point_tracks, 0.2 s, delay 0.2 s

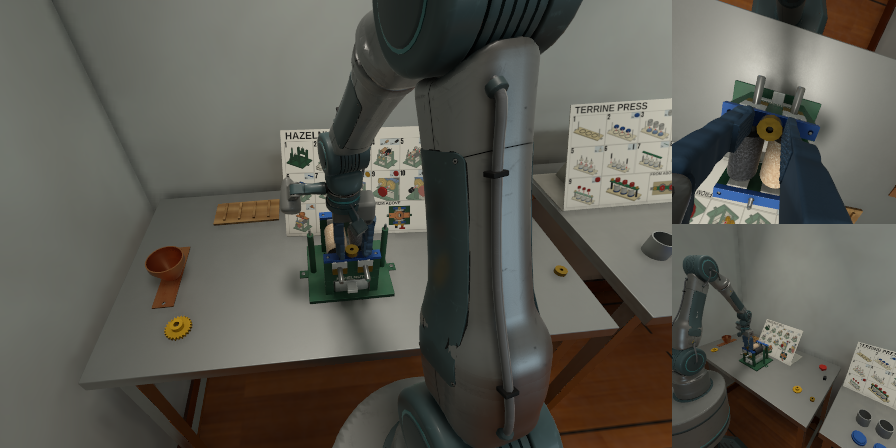R 18 59 765, 2 74 67, -100 7 -4, 38. Base. Camera 713, -2 -74 -67
0: (342.8, 207.9, 0.684)
1: (356.4, 248.9, 0.766)
2: (330.2, 250.8, 0.764)
base: (0.000, 0.000, 0.000)

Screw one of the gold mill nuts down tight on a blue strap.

0: (347.5, 212.4, 0.674)
1: (353.5, 246.1, 0.773)
2: (340.8, 263.4, 0.736)
